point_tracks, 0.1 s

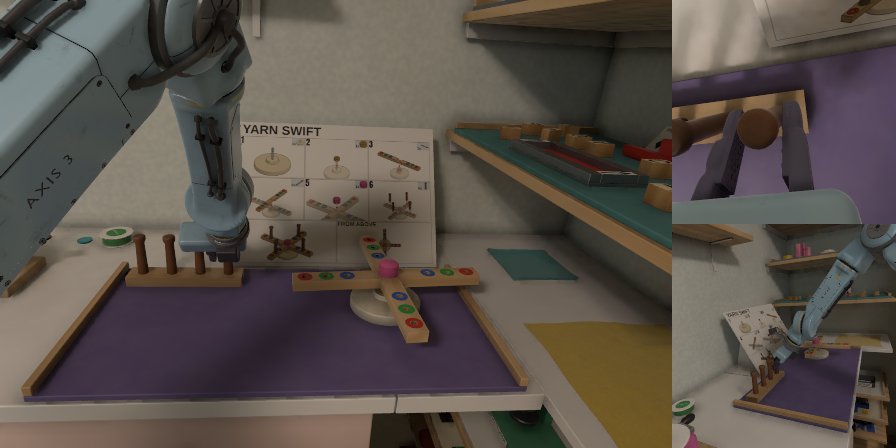R -185 55 779, -12 49 86, 99 0 13, 29. Camera 418, 5 -93 -38
0: (225.1, 220.4, 0.676)
1: (217.9, 254.0, 0.776)
2: (245.8, 253.7, 0.782)

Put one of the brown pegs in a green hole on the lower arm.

0: (225.2, 220.4, 0.676)
1: (224.5, 253.9, 0.777)
2: (239.3, 253.7, 0.781)
